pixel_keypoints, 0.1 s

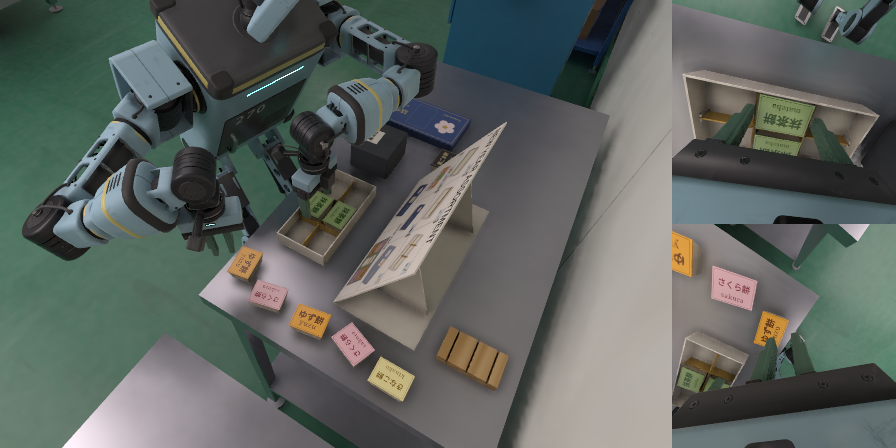R -229 48 859, 2 61 79, -98 18 -12, 21. L -46 -56 1021, 1 61 80, 54 -68 51, 80. Base. Camera 1677, 0 -60 -80

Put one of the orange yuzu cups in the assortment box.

R379481517412535513373538517 L480396476493432479469473478 B500500500
